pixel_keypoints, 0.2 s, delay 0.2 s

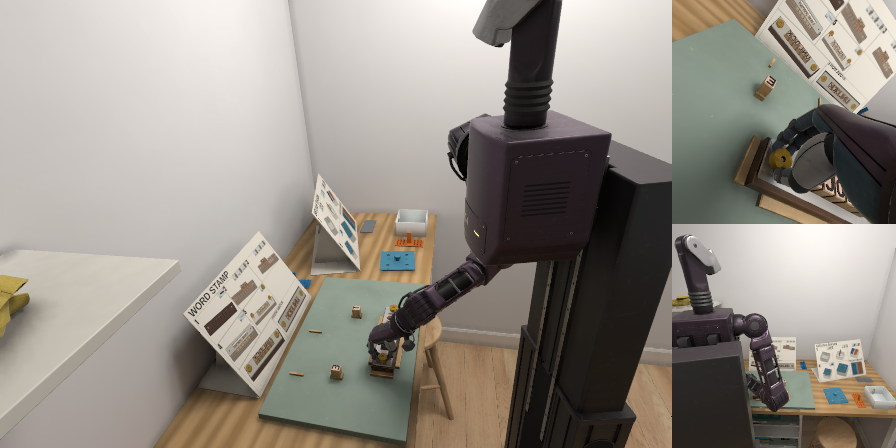R 121 348 1002, 11 89 45, -90 -10 42, 14, tips 4 26 103, 20 51 105, 3 55 105, -8 33 50, -17 33 46. Base. Camera 835, -11 -89 -45

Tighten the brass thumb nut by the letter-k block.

R543644502548698504542694500t517529487i497487495m501483492r500501497l500501497 B500500500
